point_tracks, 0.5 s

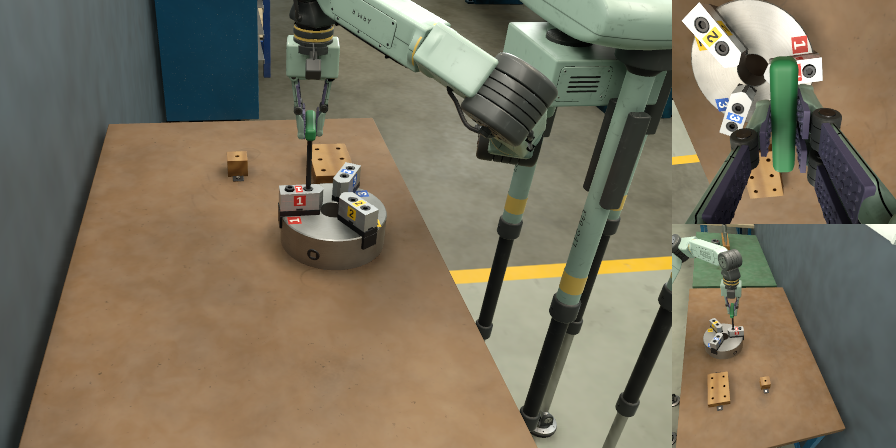R -44 -171 1120, -5 83 55, -100 -2 -6, 17. Base. Camera 1544, 5 -83 -55
0: (311.7, 56.0, 1.054)
1: (320.2, 124.1, 1.121)
2: (298.7, 123.4, 1.119)
base: (0.000, 0.000, 0.000)

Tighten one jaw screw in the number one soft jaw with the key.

0: (311.6, 57.6, 1.055)
1: (314.6, 126.4, 1.118)
2: (304.0, 124.0, 1.124)
